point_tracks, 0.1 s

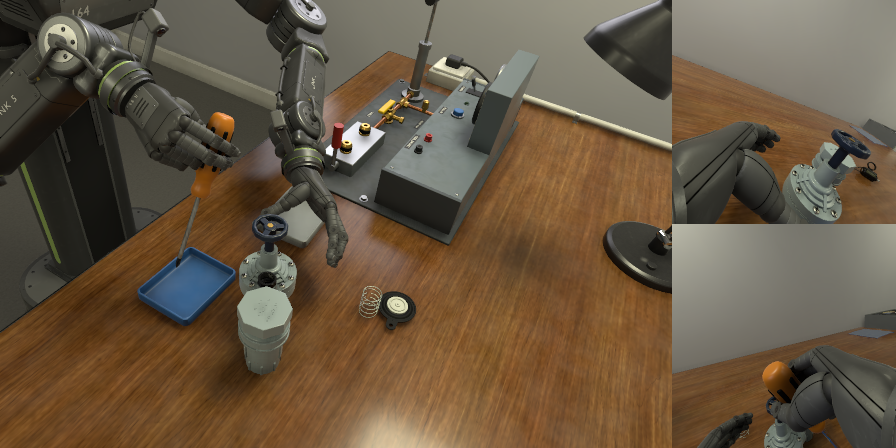R -127 -84 572, 72 45 53, 31 48 -82, 6, tips 10 29 103, 20 48 103, 5 48 104, -8 37 48, -18 35 43. L -58 23 666, -46 80 -38, -88 -39 27, 81, tips 12 18 99, 18 -97 100, 3 -98 101, -11 -98 97, -24 -95 81. Camera 566, 12 -73 -67
0: (130.2, 91.4, 0.508)
1: (225.3, 147.8, 0.583)
2: (228.1, 155.9, 0.562)
3: (0.010, 0.029, 0.103)
4: (0.020, 0.048, 0.103)
5: (0.005, 0.048, 0.104)
6: (-0.008, 0.037, 0.048)
7: (-0.018, 0.035, 0.043)
10: (333.3, 173.0, 0.712)
11: (261.4, 225.5, 0.680)
12: (324.7, 254.6, 0.653)
13: (0.012, 0.018, 0.099)
14: (0.018, -0.097, 0.100)
15: (0.003, -0.098, 0.101)
16: (-0.011, -0.098, 0.097)
17: (-0.024, -0.095, 0.081)

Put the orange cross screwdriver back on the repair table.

0: (145.0, 92.4, 0.515)
1: (224.0, 152.7, 0.604)
2: (228.2, 160.1, 0.590)
3: (0.014, 0.048, 0.095)
4: (0.019, 0.042, 0.101)
5: (0.005, 0.041, 0.101)
10: (352.0, 155.0, 0.707)
11: (279.7, 208.3, 0.689)
12: (341.1, 238.6, 0.658)
14: (0.017, -0.097, 0.099)
15: (0.003, -0.097, 0.102)
16: (-0.011, -0.098, 0.098)
